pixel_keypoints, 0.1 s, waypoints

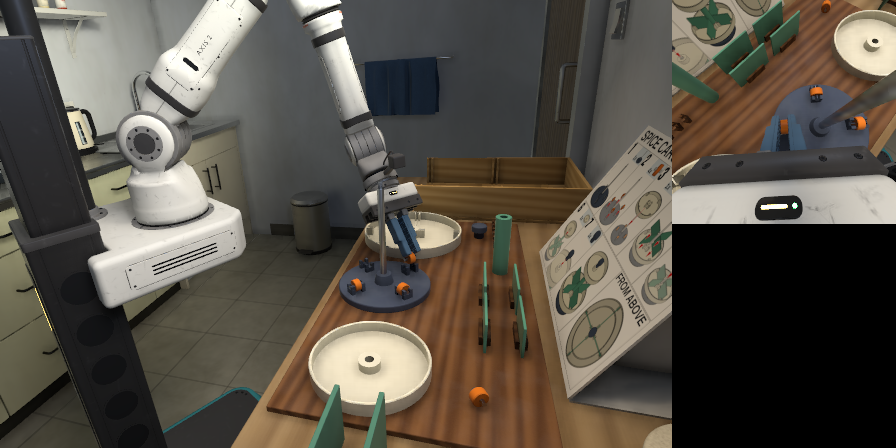R 139 46 796, 36 90 -23, -88 24 -42, 11. Base. Camera 428, -8 -92 -38

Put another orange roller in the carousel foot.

R549455503576537500568541506 B501500500
